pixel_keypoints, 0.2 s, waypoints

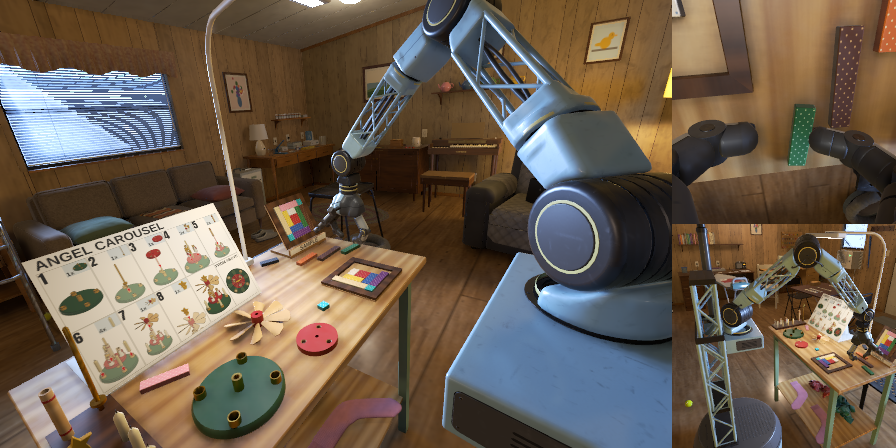R 43 54 1076, 1 91 42, -76 -26 60, 40, tips 0 -33 158, 30 124 158, 0 30 160, -30 124 157. Base. Camera 493, -7 -94 -35

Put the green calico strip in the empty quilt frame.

R513477540519525543506518540t500500500i500501500m500500500r500499501
